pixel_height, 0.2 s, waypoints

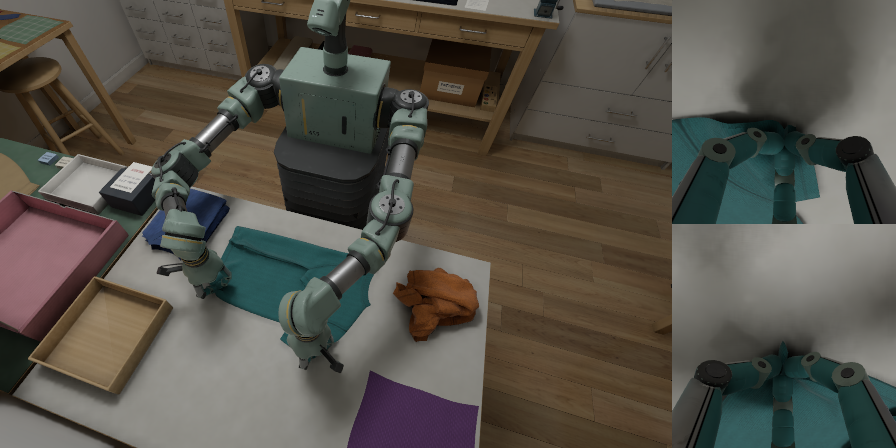R -326 849 413, 0 100 0, 30 0 95, 2, tips 0 -10 143, 7 5 142, -8 3 142. L -59 849 244, 0 100 0, -30 0 -95, 0, tips 0 9 143, 7 -5 142, -4 -1 141. Base. Camera 863, 0 81 59, 100 0 0

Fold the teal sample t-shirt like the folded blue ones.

R213283019500500500519t500522486i474484478m526486479 L311346030500500500520t500479486i475515478m523512480 B500500500
